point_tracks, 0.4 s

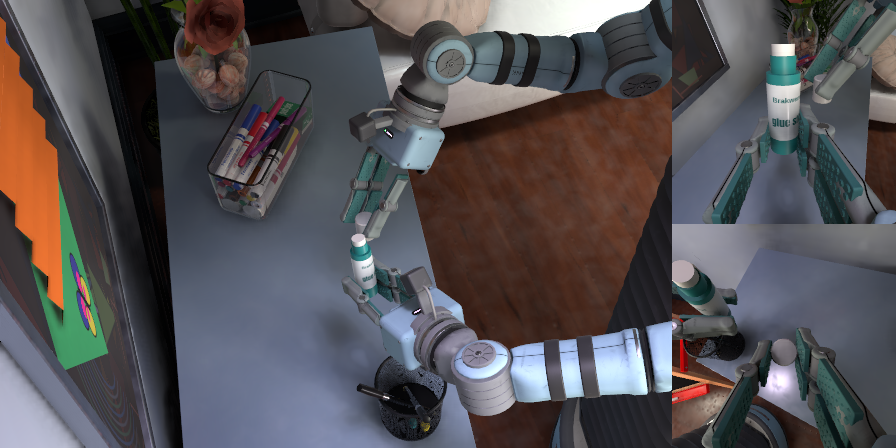R 40 -9 1238, -36 83 43, -52 -56 64, 23. L 36 72 1190, -51 -38 77, 83 -43 35, 23. Camera 1894, -7 -54 -84
0: (403.5, 134.0, 1.187)
1: (375.6, 225.7, 1.224)
2: (357.1, 206.8, 1.252)
10: (421.7, 327.4, 1.098)
11: (378.7, 274.1, 1.198)
12: (350.0, 289.8, 1.183)

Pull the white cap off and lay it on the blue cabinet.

0: (411.7, 180.6, 1.265)
1: (379.1, 255.6, 1.321)
2: (370.4, 246.2, 1.331)
10: (421.8, 327.6, 1.098)
11: (371.3, 278.3, 1.194)
12: (357.7, 285.7, 1.187)
